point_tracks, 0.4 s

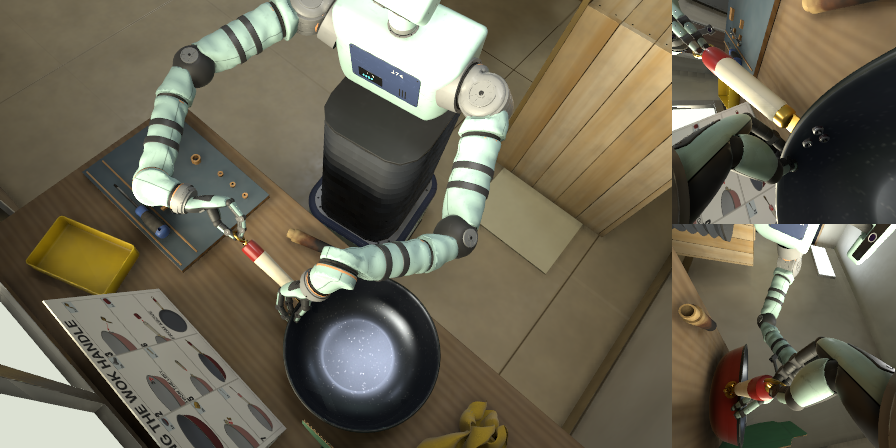R -206 20 1002, 51 84 17, 84 -45 -30, 1, tips 12 32 103, 17 43 103, 4 48 105. L -88 194 999, -8 85 52, 87 31 -38, 0, tips 13 -34 103, 18 -43 105, 3 -43 103. Base. Camera 1070, 6 -44 -90
0: (204.8, 183.6, 0.981)
1: (232.7, 234.9, 1.005)
2: (240.4, 230.5, 0.999)
3: (0.012, 0.032, 0.103)
4: (0.017, 0.043, 0.103)
5: (0.004, 0.048, 0.105)
10: (295.0, 270.0, 0.937)
11: (297.2, 317.8, 0.995)
12: (289.1, 314.2, 1.003)
13: (0.013, -0.034, 0.103)
14: (0.018, -0.043, 0.105)
15: (0.003, -0.043, 0.103)
base: (0.000, 0.000, 0.000)

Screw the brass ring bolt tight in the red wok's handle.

0: (199.6, 176.4, 0.992)
1: (223.7, 229.6, 1.000)
2: (235.3, 222.8, 1.002)
3: (0.013, 0.029, 0.103)
4: (0.017, 0.046, 0.103)
5: (0.004, 0.051, 0.105)
10: (295.3, 269.8, 0.937)
11: (297.4, 317.7, 0.995)
12: (289.2, 314.0, 1.002)
13: (0.020, -0.075, 0.072)
14: (0.015, -0.017, 0.087)
15: (0.005, -0.022, 0.086)
